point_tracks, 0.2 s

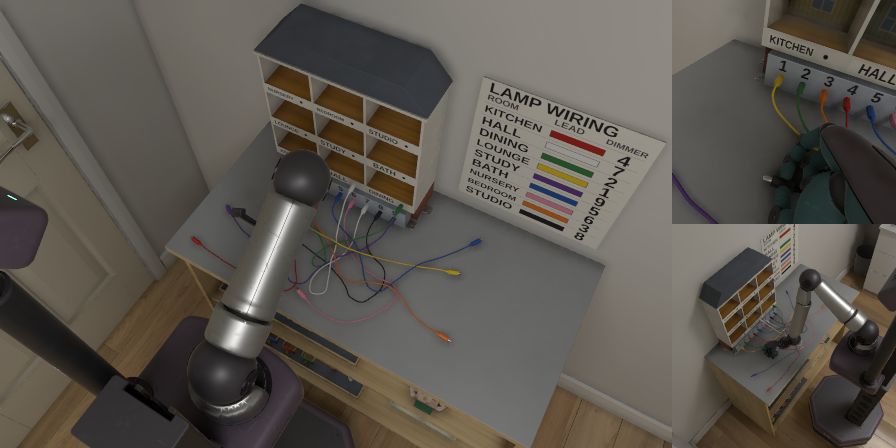R -160 15 1556, -29 31 91, 53 -74 42, 0, tips 18 35 106, 20 56 108, 7 45 63, -10 42 56, -22 41 51. Base. Camera 1327, -5 -52 -85
0: (283.8, 213.7, 1.448)
1: (272.1, 231.5, 1.552)
2: (276.5, 225.9, 1.561)
3: (0.018, 0.035, 0.106)
4: (0.020, 0.056, 0.108)
5: (0.007, 0.045, 0.063)
6: (-0.010, 0.042, 0.056)
7: (-0.022, 0.041, 0.051)
base: (0.000, 0.000, 0.000)

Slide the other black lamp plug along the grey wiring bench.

0: (272.0, 208.5, 1.461)
1: (261.6, 225.9, 1.566)
2: (266.2, 220.5, 1.574)
3: (0.019, 0.043, 0.102)
4: (0.021, 0.048, 0.103)
5: (0.007, 0.045, 0.064)
7: (-0.021, 0.041, 0.051)
